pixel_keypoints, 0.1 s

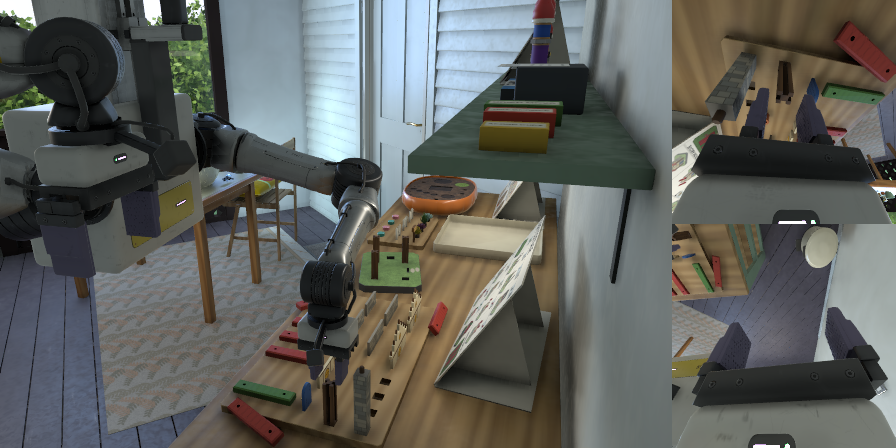R -225 18 524, 2 94 34, -27 33 -91, 94. L -12 262 934, 2 94 34, -93 -10 35, 36. Base. Camera 690, -2 -94 -34

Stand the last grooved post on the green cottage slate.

L491632503 B500500500
